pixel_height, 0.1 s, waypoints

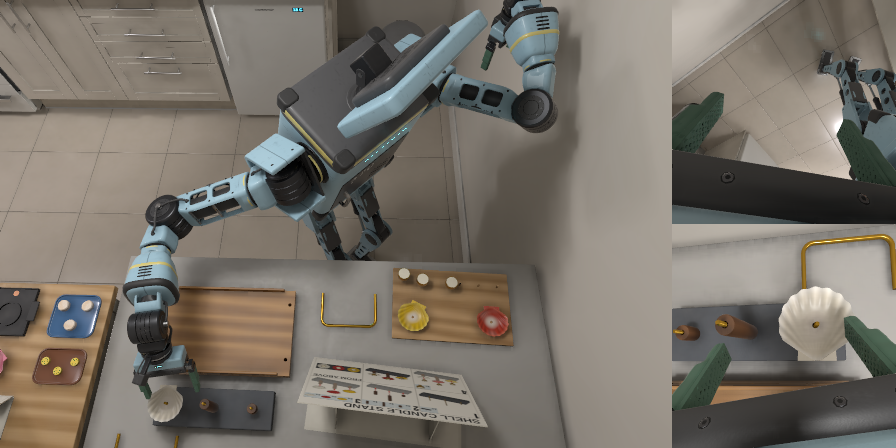R -431 1211 159, 7 84 -54, -99 0 -14, 110. L 455 1005 1061, -1 100 1, -73 0 -68, 110. Base. Camera 1378, -2 89 45, 100 2 0

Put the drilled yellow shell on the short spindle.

R202377172499505500500 L497053375499500498500 B500500500
